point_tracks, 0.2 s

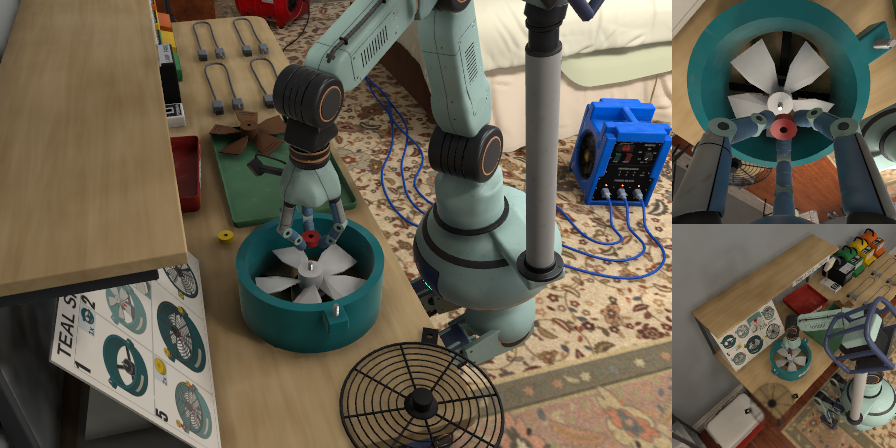R -40 21 994, -1 77 63, 77 -40 50, 24, tips 0 -20 146, 18 10 146, -17 10 146. Base. Camera 772, 1 -78 -62
0: (309.0, 174.7, 0.918)
1: (299.3, 241.6, 0.983)
2: (320.7, 230.4, 1.005)
3: (0.000, -0.020, 0.146)
4: (0.018, 0.010, 0.146)
5: (-0.017, 0.010, 0.146)
base: (0.000, 0.000, 0.000)

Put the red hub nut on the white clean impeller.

0: (308.2, 188.3, 0.929)
1: (302.1, 252.0, 0.996)
2: (316.2, 244.5, 1.011)
3: (0.000, -0.013, 0.144)
4: (0.010, 0.005, 0.142)
5: (-0.009, 0.005, 0.142)
